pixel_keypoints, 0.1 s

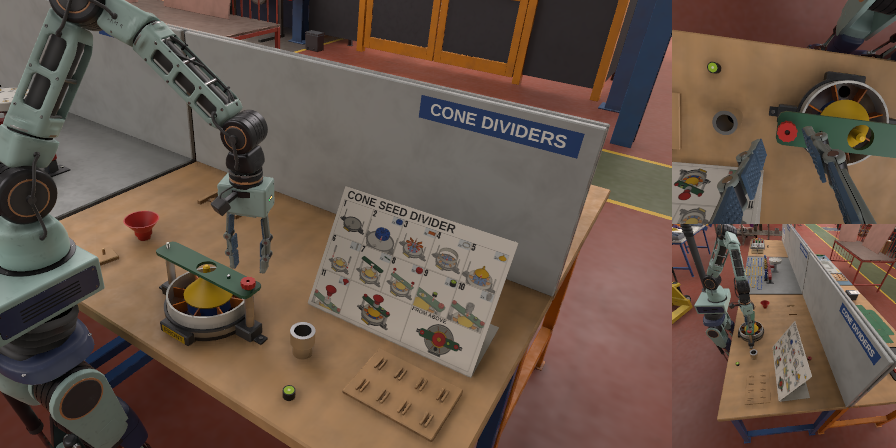R -180 73 1129, -5 85 52, -98 -15 14, 51. Base. Camera 1714, 5 -86 -52

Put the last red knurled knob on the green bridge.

R411476500429555500396547500 B501488500
